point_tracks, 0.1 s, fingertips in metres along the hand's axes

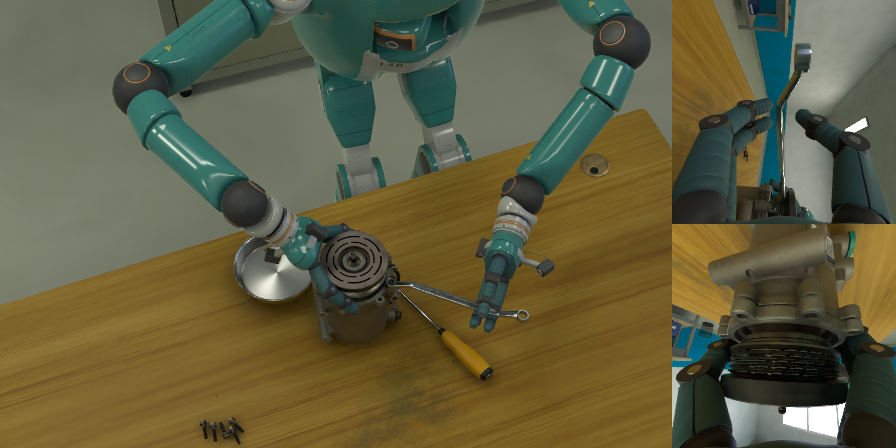R 29 84 1834, 72 49 49, 10 -78 62, 108, tips 0 -62 147, 12 65 149, -12 63 147. L 232 145 1765, -34 82 -47, -5 -51 -86, 25, tips 0 22 145, 12 -20 147, -12 -20 146. Camera 1729, -4 -55 -83
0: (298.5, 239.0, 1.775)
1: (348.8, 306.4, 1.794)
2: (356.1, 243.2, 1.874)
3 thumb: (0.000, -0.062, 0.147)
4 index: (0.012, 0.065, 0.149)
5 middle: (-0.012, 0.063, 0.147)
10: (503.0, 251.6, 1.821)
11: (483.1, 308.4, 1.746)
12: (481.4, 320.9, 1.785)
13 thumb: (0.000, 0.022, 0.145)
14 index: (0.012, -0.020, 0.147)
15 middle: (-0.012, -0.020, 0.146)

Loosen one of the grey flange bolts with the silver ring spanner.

0: (298.8, 239.2, 1.775)
1: (349.5, 302.7, 1.799)
2: (355.9, 247.1, 1.869)
3 thumb: (0.000, -0.030, 0.147)
4 index: (0.012, 0.052, 0.151)
5 middle: (-0.012, 0.022, 0.148)
10: (503.0, 251.2, 1.820)
11: (483.1, 309.1, 1.748)
12: (481.6, 319.3, 1.779)
13 thumb: (0.000, 0.018, 0.146)
14 index: (0.012, -0.015, 0.147)
15 middle: (-0.012, -0.015, 0.146)
